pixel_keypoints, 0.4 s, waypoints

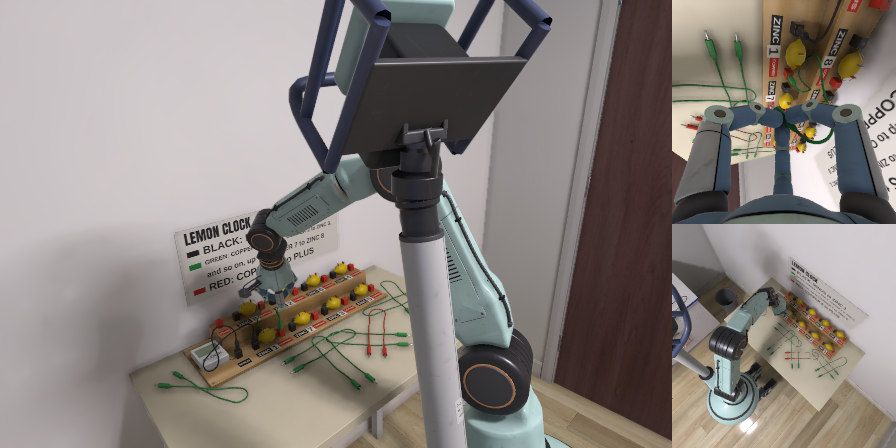R -149 200 1035, 1 74 68, -30 -64 70, 7, tips 0 -11 129, 11 4 132, -11 4 132. Base. Camera 697, -4 -94 -34

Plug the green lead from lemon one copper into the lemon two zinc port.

R433552586434578608433569596t500501500i485497489m515496489
